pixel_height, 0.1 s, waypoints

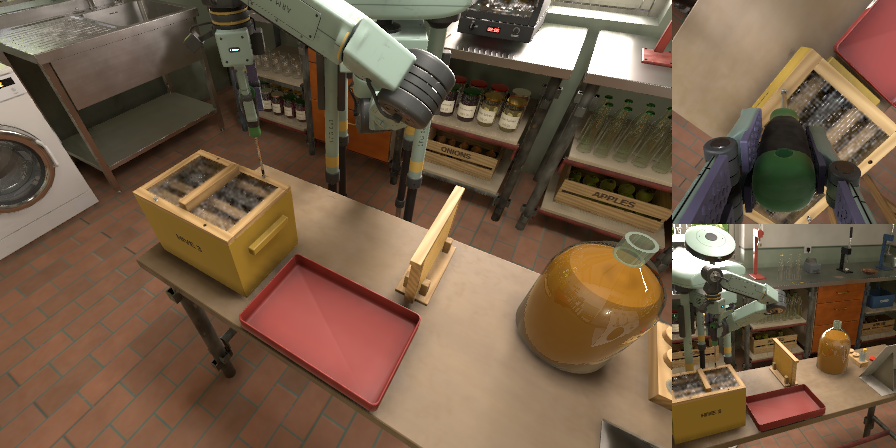R -172 315 648, 3 100 0, 14 0 -99, 31. Base. Camera 686, -1 71 71, 100 1 0

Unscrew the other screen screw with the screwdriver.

R250106371500556500484 B500500501
